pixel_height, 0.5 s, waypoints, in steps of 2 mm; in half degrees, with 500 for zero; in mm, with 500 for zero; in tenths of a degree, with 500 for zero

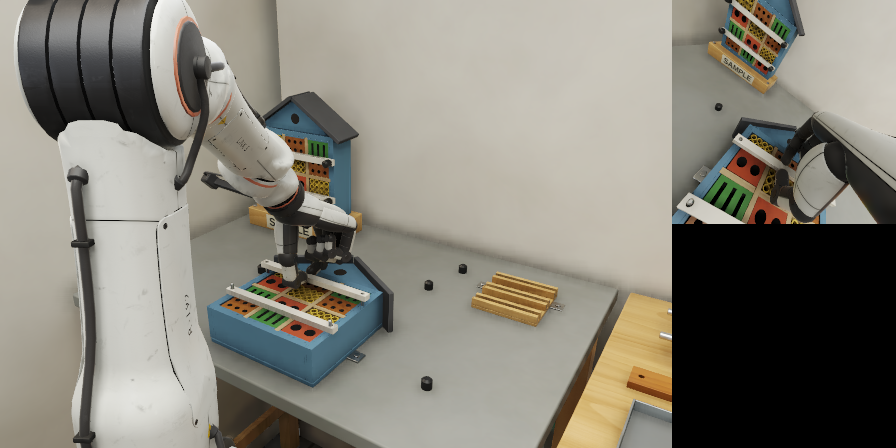R -54 483 886, 0 100 1, 58 -1 82, 1, tips 25 48 155, 26 78 157, 9 64 89, -14 61 79, -31 60 72. Base. Camera 1384, -1 39 92, 100 2 0

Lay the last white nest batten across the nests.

R309285445500500500499t501509496i502492496m500500500r500500500l501500500 B500500500
